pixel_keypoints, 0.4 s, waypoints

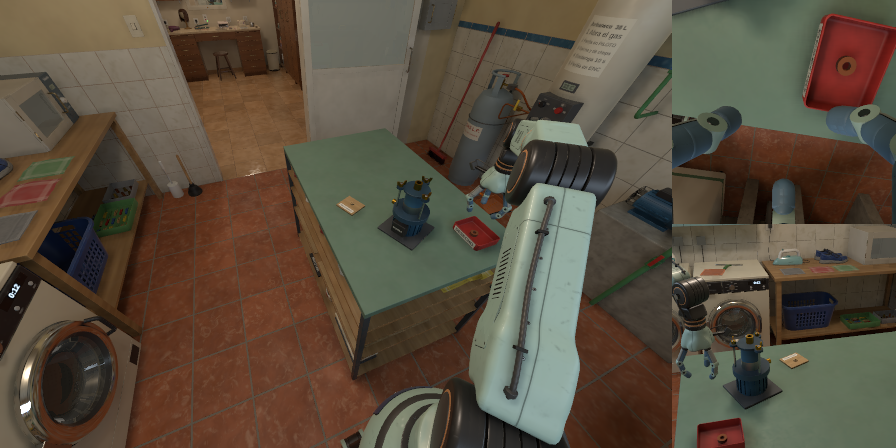R 486 -53 816, 0 70 72, 100 -2 2, 66, tips 0 -41 147, 36 21 147, -35 20 146. Base. Camera 1573, 0 -70 -71

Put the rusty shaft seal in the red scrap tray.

R660435509629479508658478508t500500500i500500500m500500500 B500500500
